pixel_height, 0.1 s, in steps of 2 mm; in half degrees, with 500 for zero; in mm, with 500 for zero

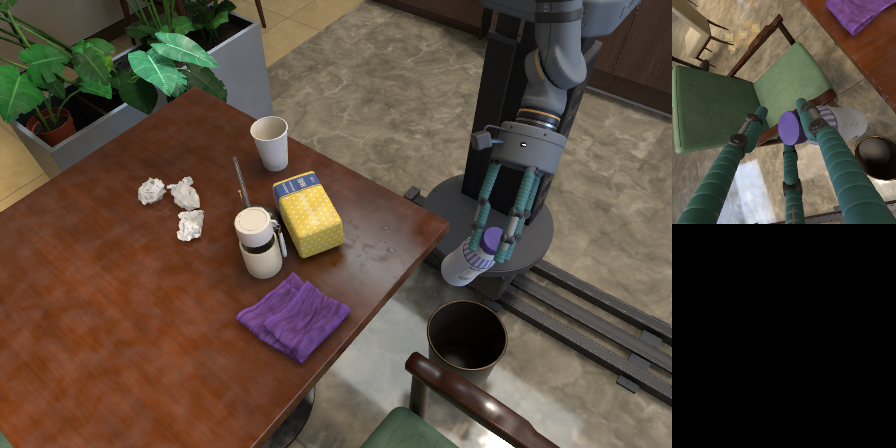R 213 695 514, -32 71 -63, -85 8 52, 49. Camera 1626, -5 77 64, 100 6 0

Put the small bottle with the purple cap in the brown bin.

R491254458500500500496
